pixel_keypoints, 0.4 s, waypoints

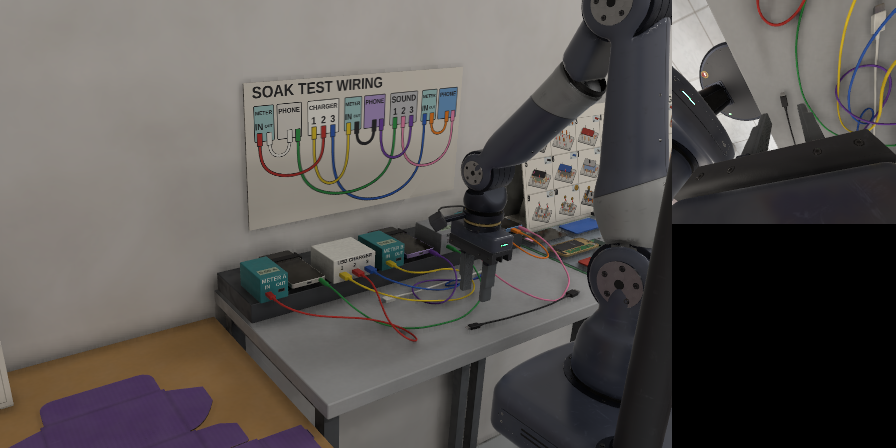R 251 117 1141, -1 93 36, -51 -32 80, 40. Base. Camera 591, 1 -94 -35

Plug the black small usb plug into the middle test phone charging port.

R643506502648608501625588501 B500500500
